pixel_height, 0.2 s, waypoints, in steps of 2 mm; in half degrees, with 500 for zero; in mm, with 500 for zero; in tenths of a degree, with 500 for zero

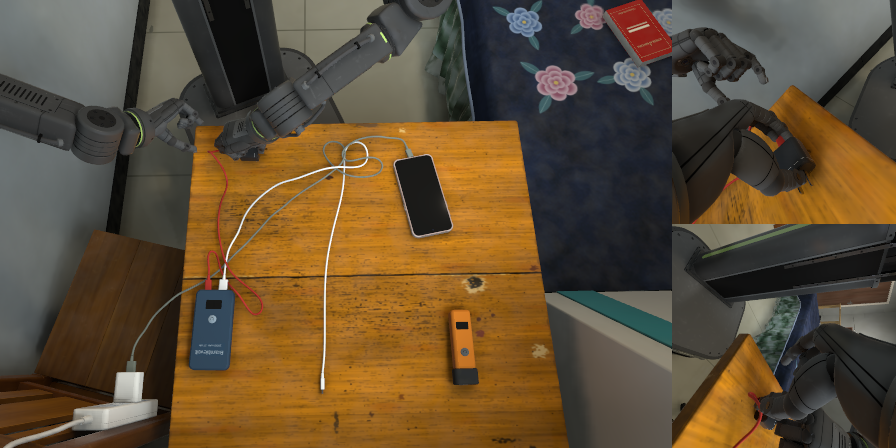R -269 835 478, 59 81 -6, 10 0 99, 29, tips 13 10 105, 13 68 105, 5 37 62, -8 34 55, -18 33 50. L -176 875 468, 1 100 0, 99 -1 -12, 41, tips 13 -14 104, 20 -61 105, 3 -75 105, -9 -36 47, -18 -35 43. Base. Camera 1551, 0 94 34, 100 0 0

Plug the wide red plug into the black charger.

R193133358500500500499t500500500i500500500r500500499l500501499 L246148337500500500485t504461485i497509498m502532489r500500500l501501500 B500500500
